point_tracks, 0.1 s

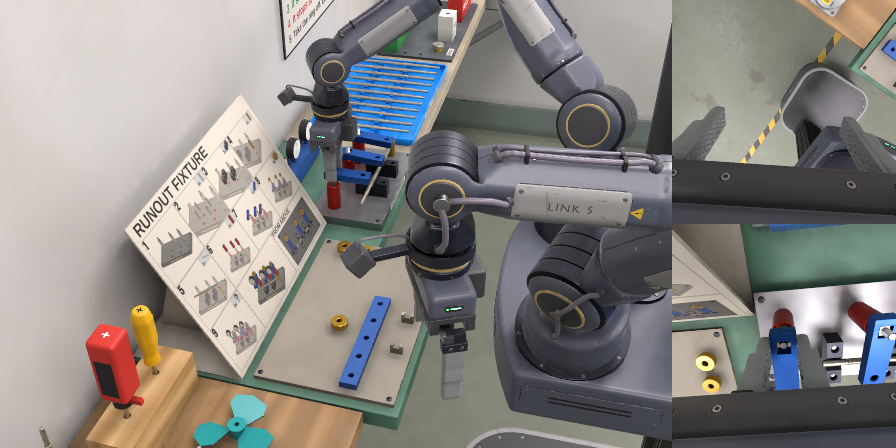R -4 -101 1608, 5 80 60, 30 -58 75, 23. L 110 135 929, 4 80 59, -15 -58 80, 110. Base. Camera 1775, -4 -80 -59
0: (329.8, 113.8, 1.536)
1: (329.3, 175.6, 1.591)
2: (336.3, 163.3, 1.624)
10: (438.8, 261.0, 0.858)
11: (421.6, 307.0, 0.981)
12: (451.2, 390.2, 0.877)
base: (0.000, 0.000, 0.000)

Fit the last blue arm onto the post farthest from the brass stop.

0: (330.3, 119.1, 1.542)
1: (331.7, 177.2, 1.606)
2: (334.9, 171.5, 1.621)
10: (439.0, 260.7, 0.858)
11: (421.8, 306.7, 0.981)
12: (451.5, 389.9, 0.877)
